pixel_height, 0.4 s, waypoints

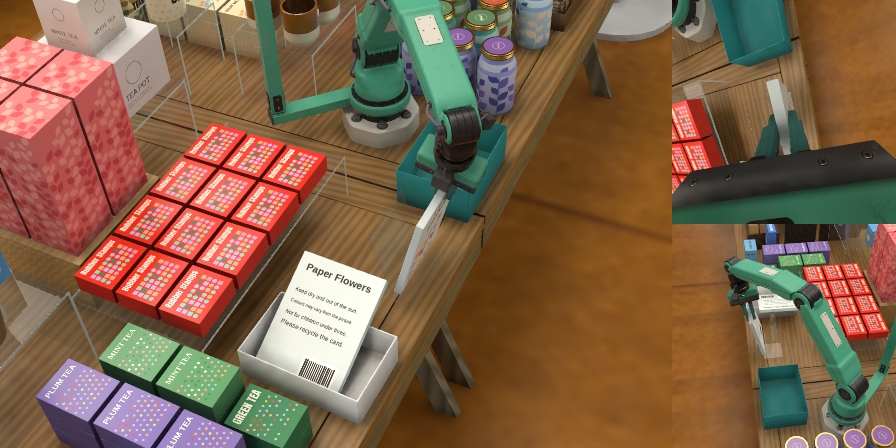R 111 1121 1163, -8 94 34, 86 23 -45, 14. Camera 1350, -5 72 70, 100 7 0

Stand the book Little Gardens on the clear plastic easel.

R446198204499500501487
